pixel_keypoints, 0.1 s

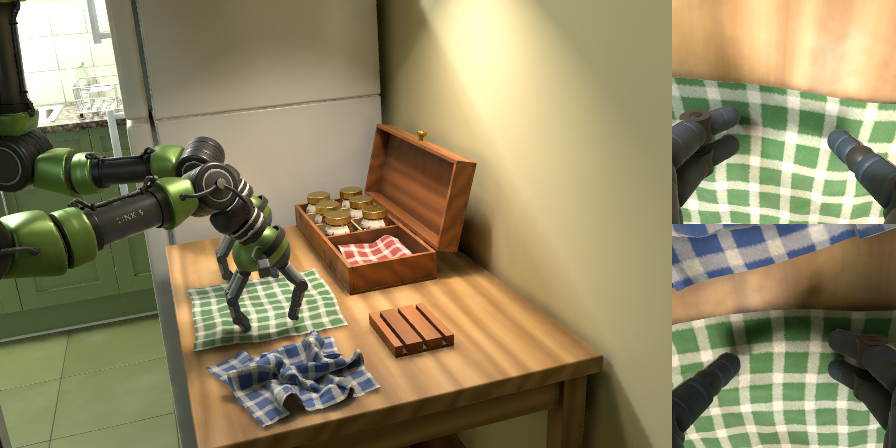R -110 150 1091, 7 94 33, -97 15 -22, 62, tips 0 -40 146, 12 39 147, -12 39 147. L -157 94 1268, 6 94 33, 97 -13 22, 62, tips 0 40 146, 12 -39 147, -12 -39 146. Base. Camera 522, -7 -94 -33

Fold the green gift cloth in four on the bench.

R424538501459632502406647501t500501500i500500500m500500500 L411485501439569501393580500t500500500m500500500 B500500500
